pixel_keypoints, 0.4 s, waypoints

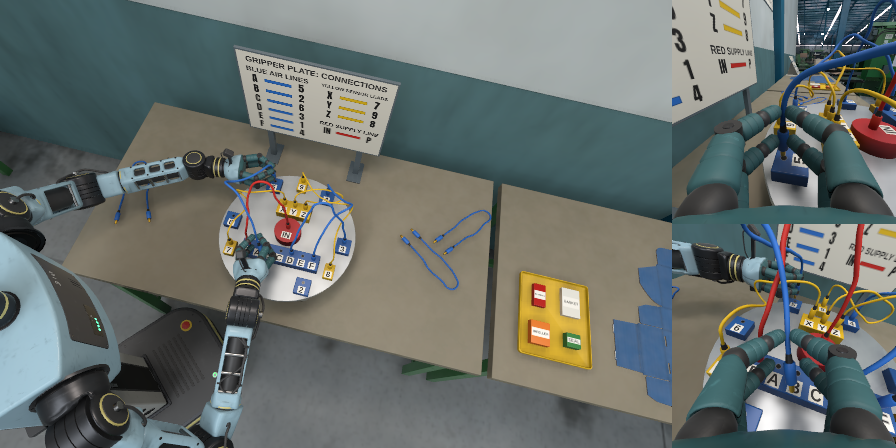R -216 52 1029, -2 -68 74, 99 -11 -7, 3, tips 18 -6 132, 19 14 132, -19 26 131, -19 -18 131. L -198 -157 1148, 100 8 5, -5 91 -42, 2, tips 18 8 132, 19 -10 132, -19 -12 131, -19 10 130. Base. Camera 1939, 7 -41 -91

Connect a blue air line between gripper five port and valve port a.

R411574490417528498422526499t500508496i500486495m500500500r500500500 L394416500433424501434418498t500474485i500536477m500532480r500468480 B500500500
